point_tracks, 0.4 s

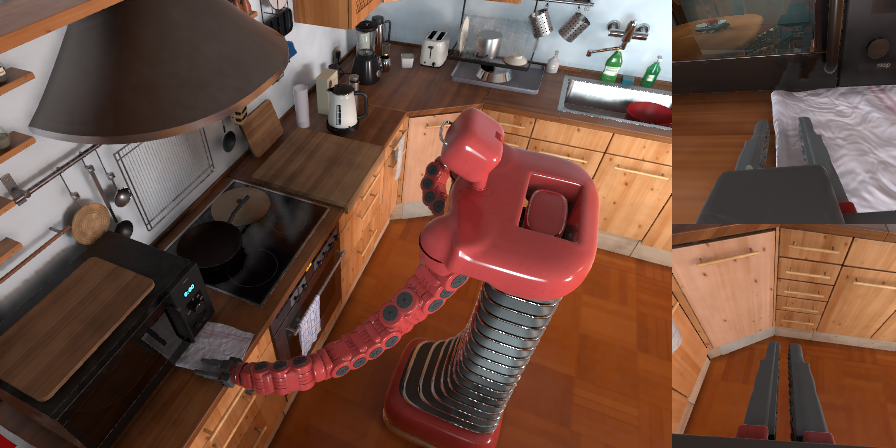R 638 -369 2025, 32 -10 94, 93 24 -29, 8. L -423 449 1408, -90 0 43, 32 -66 68, 28. Camera 2206, -3 -72 -69
0: (475.5, 139.7, 1.912)
1: (472.9, 141.0, 2.029)
2: (479.2, 142.2, 2.021)
10: (231.3, 371.2, 1.356)
11: (204.8, 359.1, 1.424)
12: (196.7, 372.5, 1.392)

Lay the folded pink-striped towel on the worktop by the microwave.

0: (475.5, 139.7, 1.912)
1: (472.8, 141.0, 2.029)
2: (479.3, 142.2, 2.021)
10: (243.5, 358.5, 1.320)
11: (217.9, 349.4, 1.396)
12: (210.0, 362.8, 1.364)
